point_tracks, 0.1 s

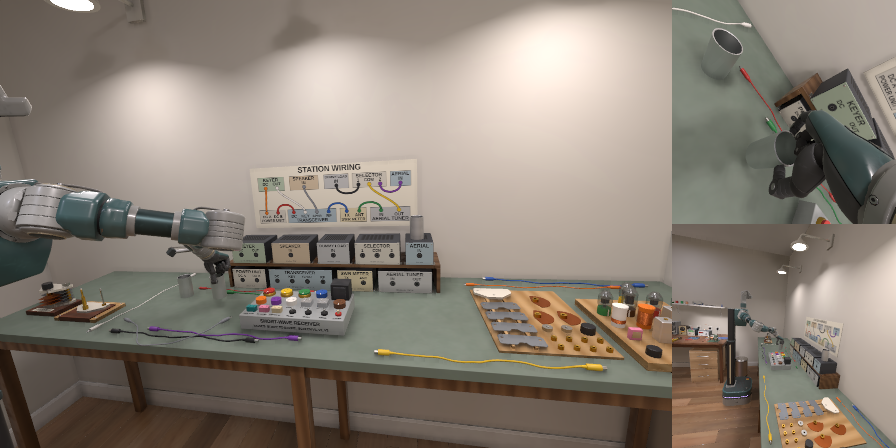R -438 215 1199, 25 94 22, -5 -21 98, 28, tips 16 18 107, 16 77 108, 6 44 65, -10 41 58, -22 40 53. Base. Camera 529, -6 -98 -21
0: (208.2, 250.6, 1.173)
1: (216.9, 282.5, 1.175)
2: (220.8, 277.7, 1.222)
3: (0.016, 0.018, 0.107)
4: (0.016, 0.077, 0.108)
5: (0.006, 0.044, 0.065)
6: (-0.010, 0.041, 0.058)
7: (-0.022, 0.040, 0.053)
base: (0.000, 0.000, 0.000)

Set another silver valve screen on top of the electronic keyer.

0: (206.1, 237.9, 1.162)
1: (215.5, 269.5, 1.171)
2: (218.3, 266.5, 1.204)
3: (0.016, 0.025, 0.105)
4: (0.017, 0.069, 0.106)
5: (0.006, 0.045, 0.063)
6: (-0.010, 0.042, 0.056)
7: (-0.022, 0.041, 0.051)
